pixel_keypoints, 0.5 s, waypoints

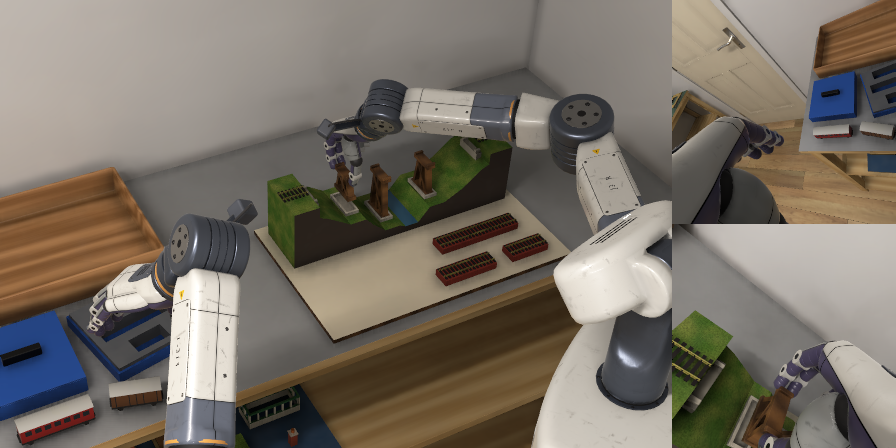R 17 -97 2018, -2 77 64, -46 -58 68, 43, tips 15 18 124, 24 76 125, 6 76 125, -10 42 56, -22 42 51. L -229 135 1393, -2 77 64, 88 32 -34, 96, tips 15 12 123, 21 -106 124, 4 -106 125, -13 -107 122, -28 -104 102. Base. Camera 1373, 3 -77 -64

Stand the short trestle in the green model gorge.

R510344504514437507501414502t501514498i499493499m500493498r500499501l501498501 B500500500
